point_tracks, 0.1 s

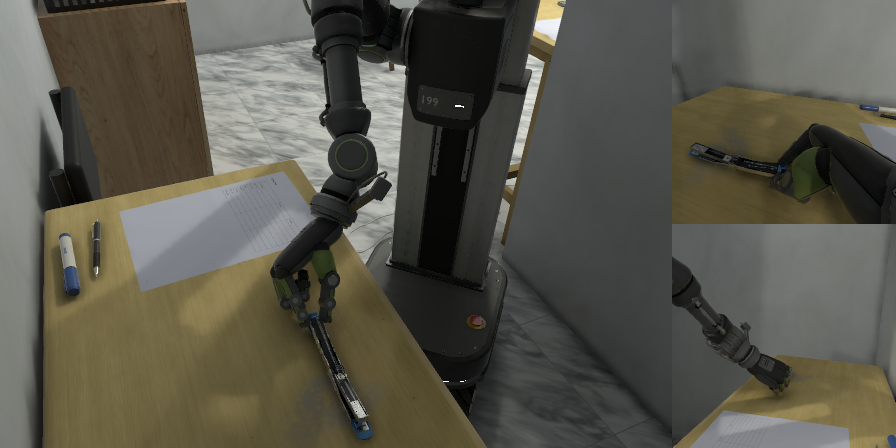R -31 119 720, 24 97 4, -95 24 -21, 6, tips 16 34 113, 19 62 112, 7 49 69, -12 46 61, -26 44 56. Camera 564, 0 -79 -62
0: (288.8, 224.9, 0.715)
1: (320.2, 311.8, 0.722)
2: (301.4, 317.2, 0.717)
3: (0.016, 0.034, 0.113)
4: (0.019, 0.062, 0.112)
5: (0.007, 0.049, 0.069)
6: (-0.012, 0.046, 0.061)
7: (-0.026, 0.044, 0.056)

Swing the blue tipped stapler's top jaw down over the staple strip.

0: (289.5, 214.8, 0.701)
1: (319.5, 304.3, 0.706)
2: (304.4, 308.5, 0.701)
3: (0.016, 0.037, 0.113)
4: (0.019, 0.063, 0.112)
6: (-0.012, 0.046, 0.062)
